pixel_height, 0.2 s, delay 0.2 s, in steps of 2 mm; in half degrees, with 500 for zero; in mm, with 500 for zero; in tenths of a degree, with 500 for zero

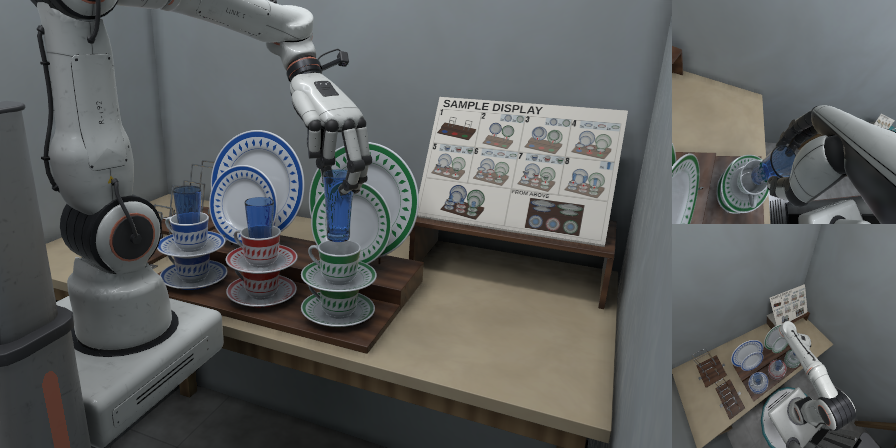R 8 305 1050, 1 100 1, 56 0 -83, 49, tips 21 30 177, 34 100 178, 8 101 178, -14 60 80, -31 59 72. Base. Camera 1367, 0 35 94, 100 -1 0

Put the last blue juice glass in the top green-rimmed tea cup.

R337182527500500500485t501515498i499492498m500494498r500500500l501500500 B500500500
